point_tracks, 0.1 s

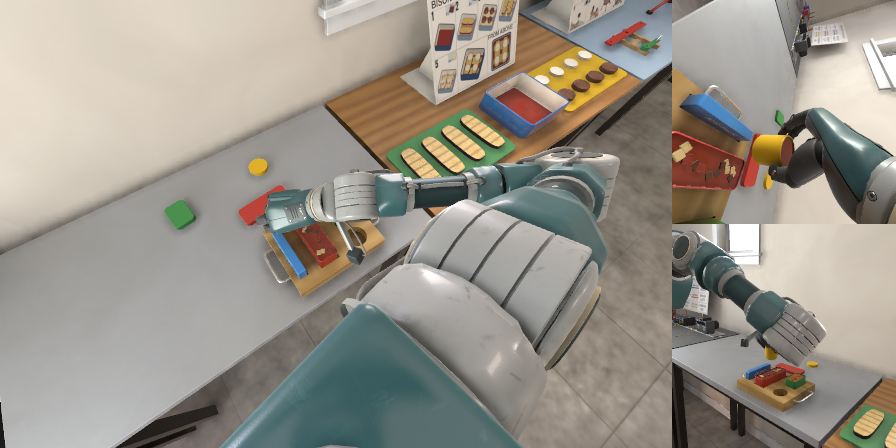R -114 -19 618, -28 -12 95, -92 31 -23, 44, tips 15 16 124, 24 76 126, 6 74 125, -10 42 56, -22 41 52. Base. Camera 687, 0 -47 -88
0: (289.9, 220.7, 0.504)
1: (296.9, 210.0, 0.626)
2: (268.7, 218.8, 0.611)
3: (0.015, 0.016, 0.124)
4: (0.024, 0.076, 0.126)
5: (0.006, 0.074, 0.125)
6: (-0.010, 0.042, 0.056)
7: (-0.022, 0.041, 0.052)
base: (0.000, 0.000, 0.000)

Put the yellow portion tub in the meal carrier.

0: (310.5, 223.3, 0.510)
1: (310.4, 212.7, 0.630)
2: (289.3, 219.3, 0.619)
3: (0.017, 0.043, 0.118)
4: (0.023, 0.061, 0.123)
5: (0.006, 0.061, 0.121)
7: (-0.021, 0.041, 0.052)
